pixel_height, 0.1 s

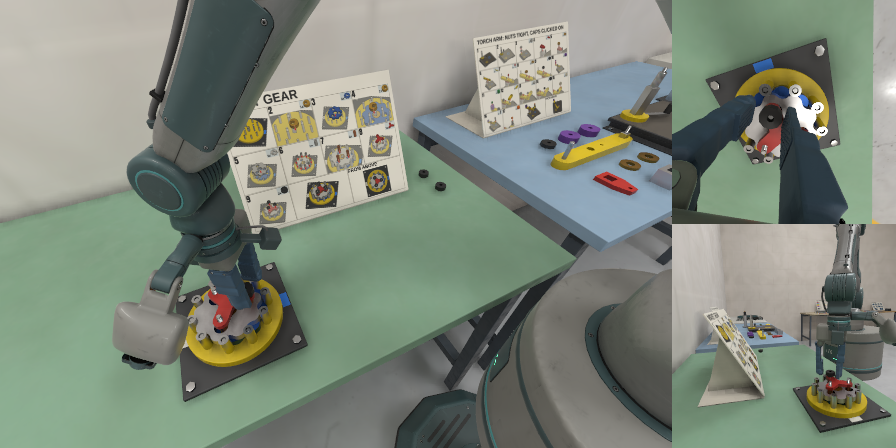R -170 421 272, 0 100 1, -15 1 -99, 36. Camera 499, -2 69 72, 100 4 0

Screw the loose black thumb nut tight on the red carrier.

R246296079500442500500
